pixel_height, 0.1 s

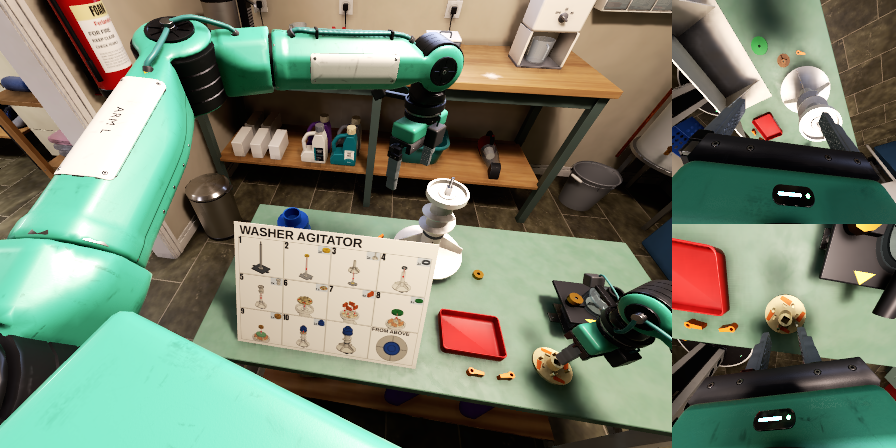R 487 616 204, -2 100 -1, 98 2 17, 39. L 154 366 496, 0 100 -1, 72 0 70, 110. Base. Camera 701, 0 73 68, 100 0 0

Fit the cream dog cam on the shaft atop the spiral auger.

R569355077500500500500 L387171339499500500501 B500500500
